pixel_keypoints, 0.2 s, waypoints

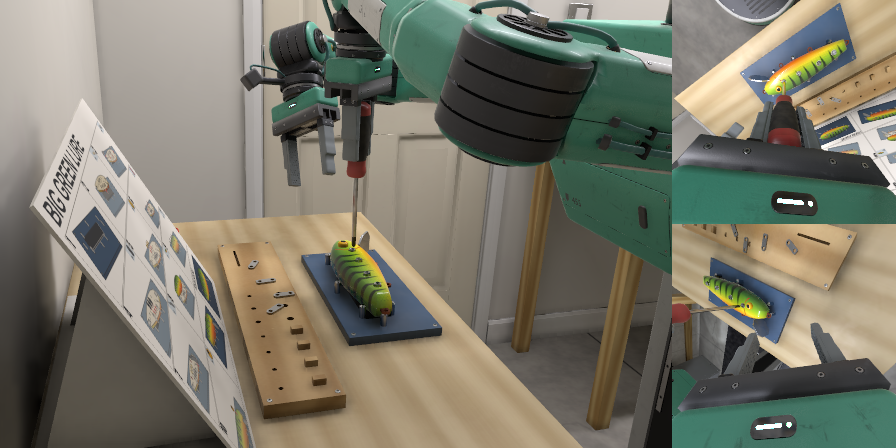R -39 -80 1027, 11 98 -15, -70 18 69, 70. L 28 -101 882, -3 94 34, -44 29 -85, 29. Base. Camera 387, 3 -94 -34

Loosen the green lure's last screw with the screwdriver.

R466314500 L524250500514390505526383495 B500500500
